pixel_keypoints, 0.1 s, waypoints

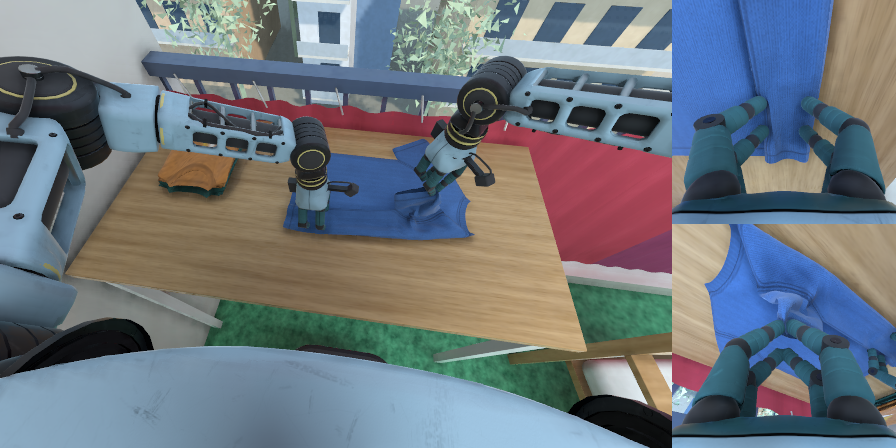R 201 -89 568, -4 41 91, -88 41 -23, 0, tips 18 -6 133, 19 9 133, -19 3 133, -19 -6 132. L -47 -21 635, 0 50 87, -14 86 -49, 35, tips 19 25 131, 19 -26 130, -19 -25 131, -19 26 131. Base. Head 8 60. Camera 562, 0 -50 -87

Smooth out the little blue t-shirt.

R630383415606443430598449429t500530480i500458468m500461467r500539469 L476437502477500500481471501t500500500i500500501m500500500r500500500 B500501501 E502499
